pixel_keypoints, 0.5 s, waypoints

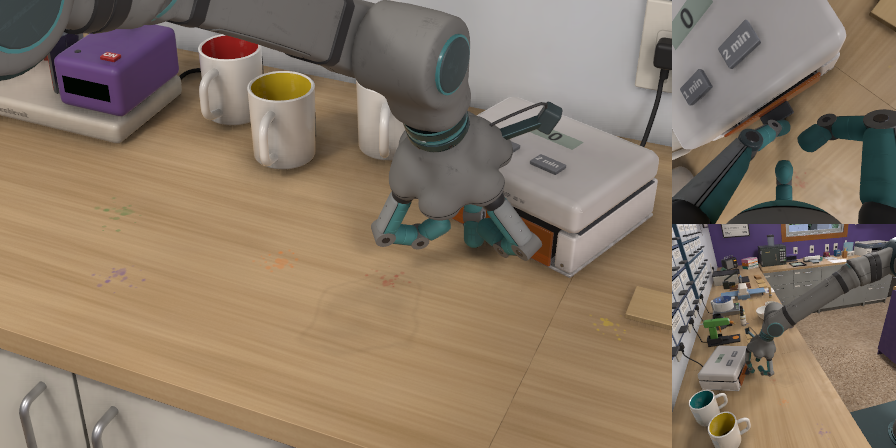R 145 12 1187, 27 56 78, -28 82 -49, 19, tips 0 0 179, 25 14 132, -25 15 133. Camera 712, -2 -82 -57

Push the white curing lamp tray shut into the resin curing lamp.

R615411502642487503633538501t500498501i500500500m500500500
